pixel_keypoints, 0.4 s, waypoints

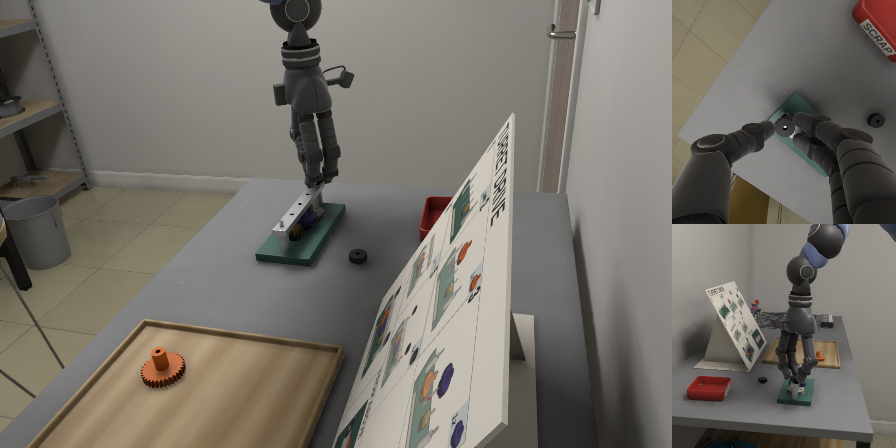R -38 -93 960, 8 87 48, 37 42 -83, 22, tips 0 -23 176, 15 21 178, -15 23 178. Base. Camera 1282, -8 -87 -48

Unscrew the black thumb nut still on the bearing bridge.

R470315501485409501471425500t500498501i500502500m500501500 B500500500
